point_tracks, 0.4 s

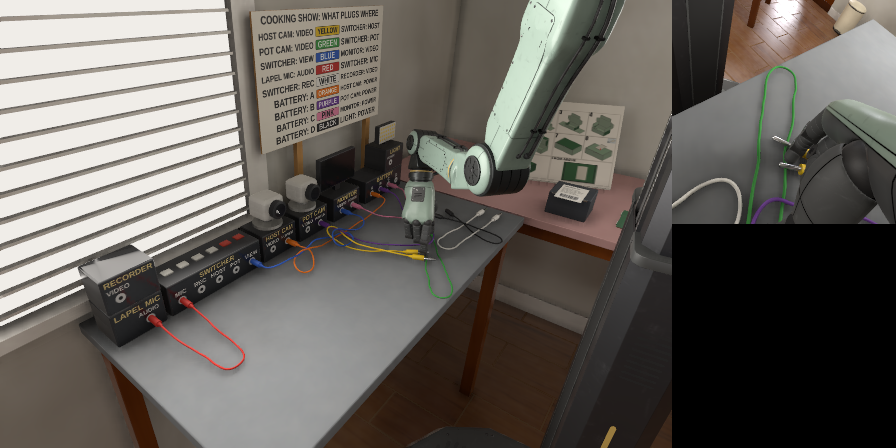R 251 44 1178, 20 78 59, -34 62 -71, 51, tips 19 9 149, 19 105 150, 8 52 90, -14 49 79. Base. Camera 635, 1 -88 -48
0: (423.2, 203.6, 1.107)
1: (428.8, 230.8, 1.203)
2: (423.8, 247.4, 1.154)
3: (0.019, 0.009, 0.149)
4: (0.019, 0.105, 0.150)
5: (0.008, 0.052, 0.090)
6: (-0.014, 0.049, 0.079)
base: (0.000, 0.000, 0.000)

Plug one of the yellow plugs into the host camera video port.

0: (422.8, 200.8, 1.125)
1: (428.3, 227.6, 1.221)
2: (423.4, 243.8, 1.172)
4: (0.019, 0.102, 0.150)
6: (-0.014, 0.048, 0.079)
